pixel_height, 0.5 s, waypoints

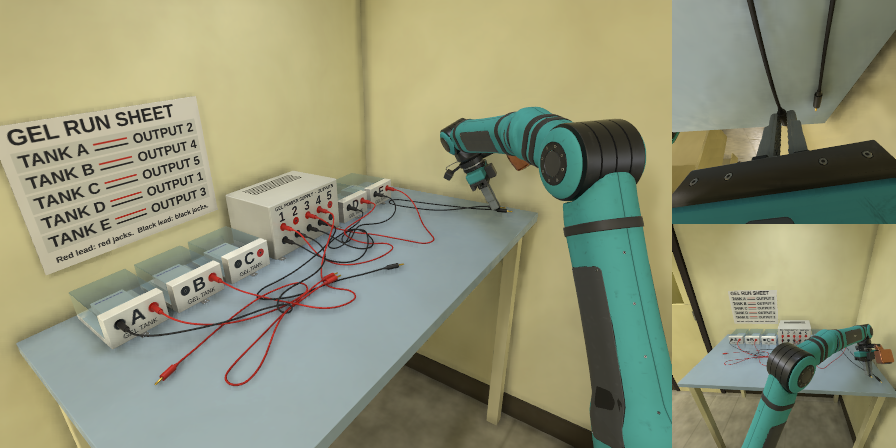R 432 460 1138, 45 87 -21, 41 0 91, 11. Camera 505, -3 40 92, 100 7 0

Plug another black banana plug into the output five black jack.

R463192095500427500489
